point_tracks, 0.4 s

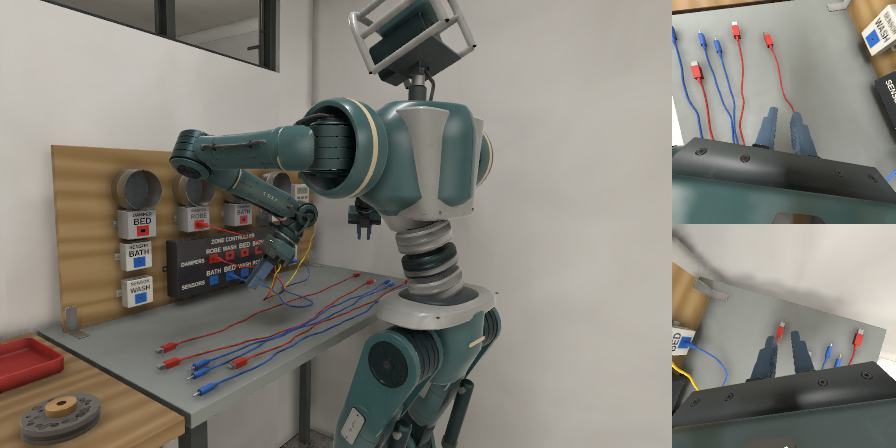R 99 41 1483, 1 75 67, 100 4 -6, 21. L -202 142 1016, -57 80 -17, -44 -13 89, 20. Base. Camera 1188, 2 -99 -13
0: (364.0, 208.6, 1.403)
1: (357.1, 234.4, 1.484)
2: (368.6, 234.9, 1.482)
10: (281.0, 241.2, 1.036)
11: (249.8, 279.1, 1.034)
12: (254.1, 283.3, 0.999)
base: (0.000, 0.000, 0.000)

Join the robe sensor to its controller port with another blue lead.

0: (368.8, 219.7, 1.389)
1: (366.8, 245.1, 1.472)
2: (378.1, 246.1, 1.459)
10: (260.4, 251.8, 0.958)
11: (228.4, 296.3, 0.939)
12: (236.9, 300.6, 0.909)
